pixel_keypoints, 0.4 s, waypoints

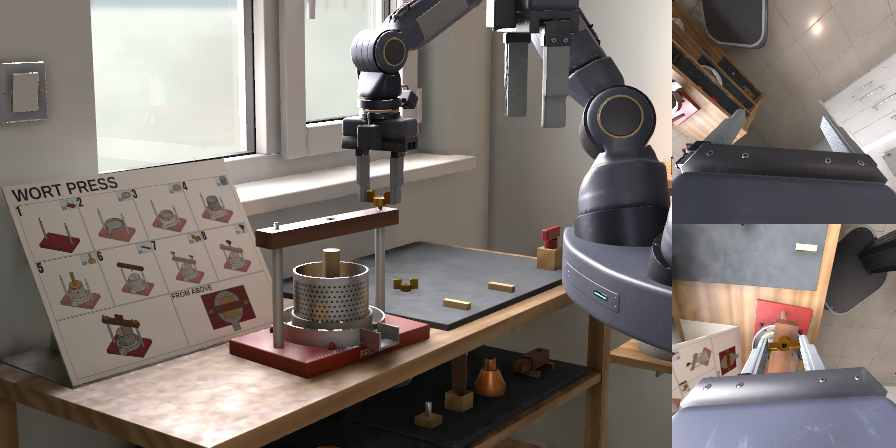R 69 -46 1682, 1 98 19, 87 8 -49, 44. L 192 -111 1035, 1 98 19, 12 18 -98, 110. Base. Camera 490, -1 -98 -18

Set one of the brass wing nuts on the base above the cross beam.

R541340500527451499557455502 L699143500717336500676320500 B500500500
